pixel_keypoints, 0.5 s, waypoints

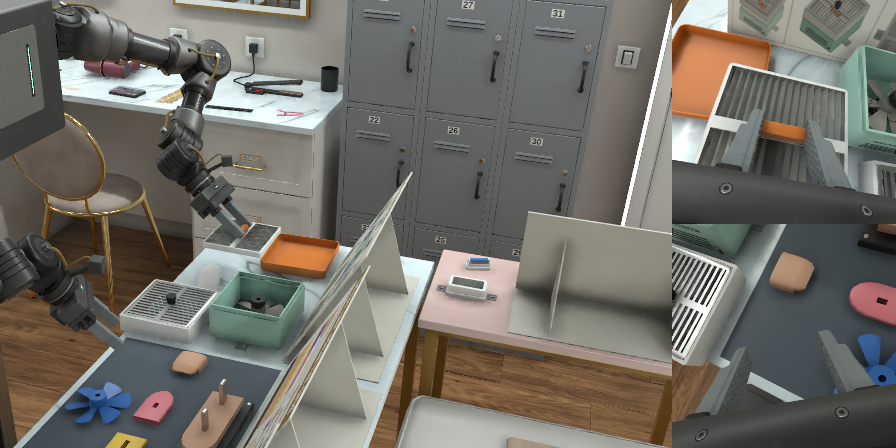R -408 195 1443, 54 64 55, 33 44 -83, 65. L -212 8 1781, 68 73 13, -27 41 -87, 39. Camera 917, 5 -90 -44

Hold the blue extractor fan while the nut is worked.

R199631446247680443242724437 L364422558396483561404471555
